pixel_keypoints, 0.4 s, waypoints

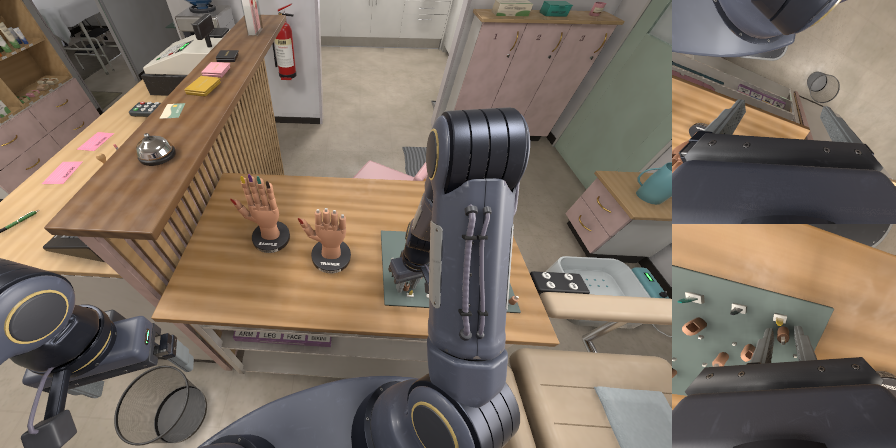R 193 170 793, 0 65 76, -96 20 -18, 30. L -274 212 406, 0 65 76, -96 21 -18, 110. Camera 738, 0 -65 -76

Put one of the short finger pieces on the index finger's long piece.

R578553500572588497565591503
